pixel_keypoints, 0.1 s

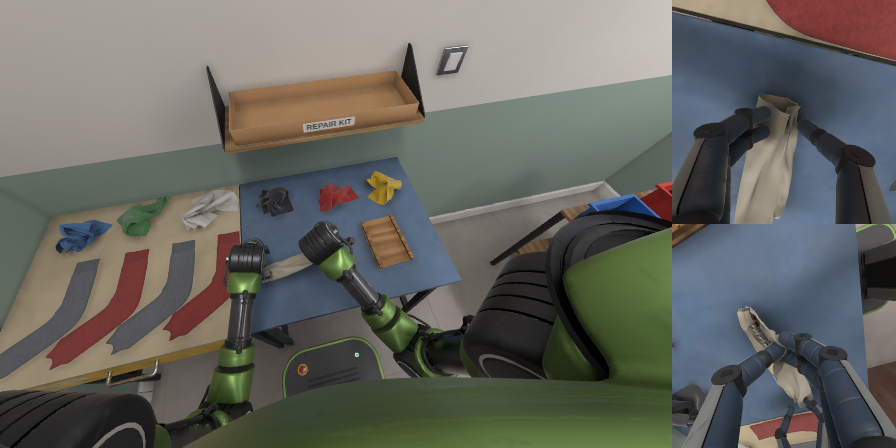R -34 100 768, 0 52 85, -2 85 -52, 0, tips 0 -8 145, 12 3 147, -12 4 147. L -242 150 822, 0 53 85, -34 -80 50, 29, tips 0 23 145, 12 -22 147, -12 -23 146. Base. Camera 1604, 0 -53 -85

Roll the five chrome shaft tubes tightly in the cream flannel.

R487519500t500522488i500482490m500482490 L419543508428558504430573511t500500500i500499500m500500500 B500500500
